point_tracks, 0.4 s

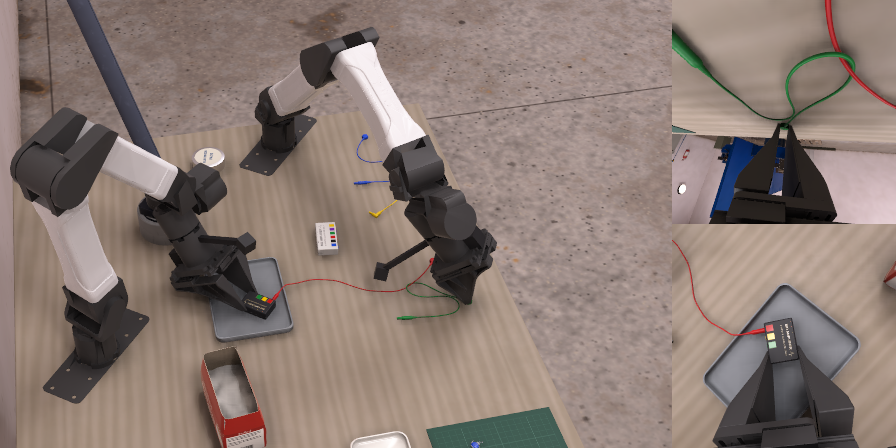R -144 120 1813, 44 80 41, -45 59 -67, 34. L 211 117 1825, 60 69 40, 26 -65 72, 11. Camera 1311, 0 -75 -66
0: (209.7, 238.1, 1.764)
1: (254.1, 286.5, 1.831)
2: (237.2, 307.7, 1.795)
10: (422.4, 244.5, 1.777)
11: (466.1, 288.3, 1.836)
12: (462.6, 301.5, 1.814)

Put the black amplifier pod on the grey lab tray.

0: (209.7, 238.0, 1.764)
1: (252.5, 288.4, 1.827)
2: (238.8, 305.7, 1.798)
10: (429.4, 240.8, 1.774)
11: (473.0, 286.8, 1.829)
12: (468.4, 299.5, 1.808)
